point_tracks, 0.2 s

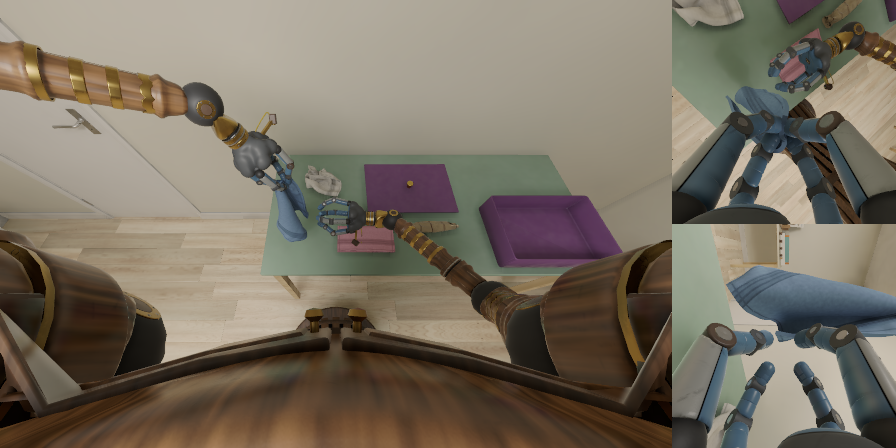R -58 -33 913, -99 -6 9, 3 -95 -30, 44, tips 0 -32 179, 31 0 178, 0 32 178, -31 0 179. L -160 -129 695, 42 42 80, 88 -39 -26, 2, tips 0 11 175, 13 1 177, 6 -11 176, -10 0 176. Base. Head 0 62. Camera 1786, 0 -47 -89
0: (350.2, 216.6, 0.902)
1: (320.7, 222.4, 0.923)
2: (320.9, 207.3, 0.904)
3: (0.000, -0.032, 0.179)
4: (0.031, 0.000, 0.178)
5: (0.000, 0.032, 0.178)
6: (-0.031, 0.000, 0.179)
10: (256.0, 155.6, 0.599)
11: (286.3, 179.7, 0.692)
12: (280.4, 182.8, 0.698)
13: (0.000, 0.011, 0.175)
14: (0.013, 0.001, 0.177)
15: (0.006, -0.011, 0.176)
16: (-0.010, 0.000, 0.176)
base: (0.000, 0.000, 0.000)
head: (0.000, 1.083)

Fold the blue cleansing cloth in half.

0: (350.3, 216.5, 0.902)
1: (320.7, 222.4, 0.923)
2: (320.9, 207.4, 0.904)
4: (0.031, 0.000, 0.179)
6: (-0.032, 0.000, 0.179)
10: (256.0, 155.5, 0.599)
11: (285.9, 179.8, 0.692)
12: (280.6, 182.6, 0.698)
13: (0.000, -0.001, 0.167)
14: (-0.011, 0.000, 0.161)
15: (0.000, 0.011, 0.161)
16: (0.011, 0.000, 0.161)
head: (0.002, 1.083)
